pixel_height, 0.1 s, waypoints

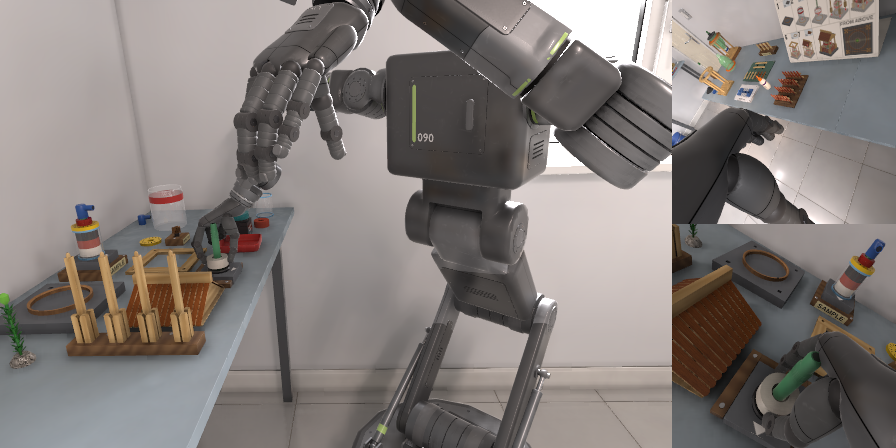R -283 370 913, -1 97 -24, -100 -2 -5, 40, tips 16 18 124, 24 74 125, 6 74 125, -11 42 56, -22 42 51. L -40 67 418, 0 100 0, 66 0 75, 96, tips 15 12 123, 21 -106 124, 4 -106 125, -13 -107 122, -28 -104 102. Base. Camera 419, -1 31 95, 100 3 0

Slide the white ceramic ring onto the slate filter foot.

R217258045500500500486t500509499i500496500m500495499r501499501l501500500 L297156351500500500500 B500500500
